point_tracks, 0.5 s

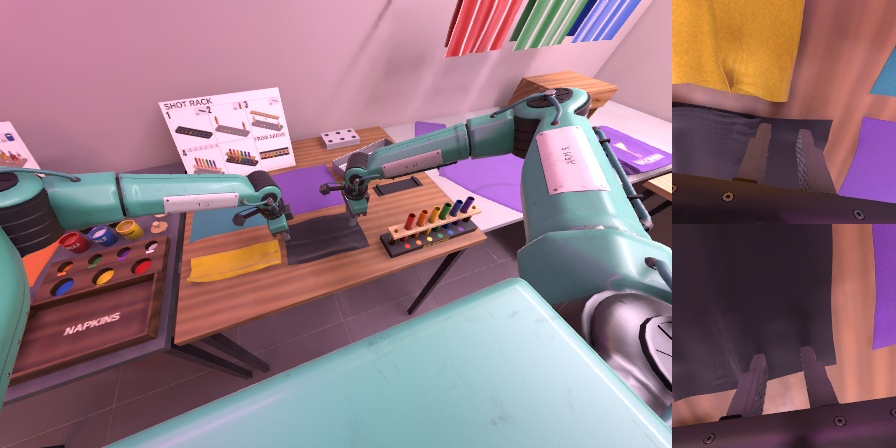R 49 -20 761, -5 59 81, -29 -78 55, 32. L -163 29 719, 7 54 84, -30 -79 54, 24. Base. Camera 1421, 0 -64 -77
0: (353.8, 192.3, 0.664)
1: (352.1, 222.9, 0.747)
2: (347.2, 211.2, 0.775)
10: (272.8, 209.8, 0.619)
11: (283.0, 226.4, 0.731)
12: (285.5, 237.6, 0.707)
base: (0.000, 0.000, 0.000)

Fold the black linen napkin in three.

0: (351.6, 184.5, 0.676)
1: (350.9, 216.9, 0.753)
2: (346.0, 206.2, 0.784)
10: (271.3, 200.6, 0.631)
11: (282.1, 220.4, 0.740)
12: (284.3, 230.8, 0.714)
